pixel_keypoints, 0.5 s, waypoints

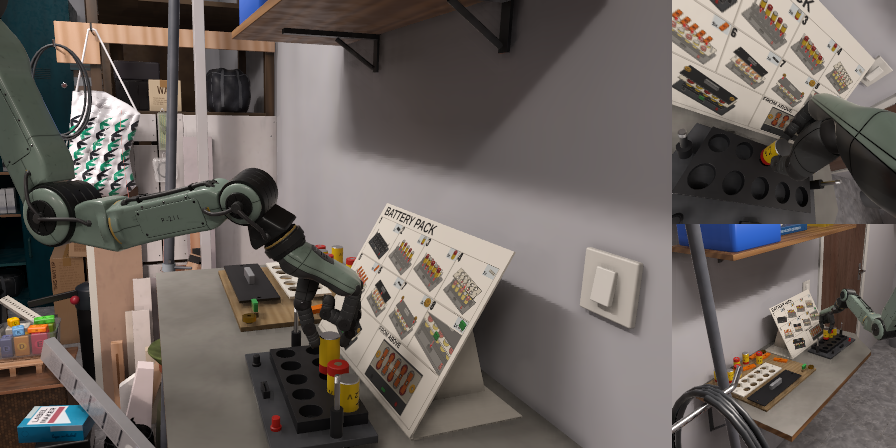R -9 181 861, -2 98 21, 100 1 5, 15, tips 20 33 149, 21 79 150, 8 54 76, -14 52 67. Base. Camera 453, 2 -98 -20

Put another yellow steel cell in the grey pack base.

R495567500487673501500673500t502513497i501489497m500499501r500500500
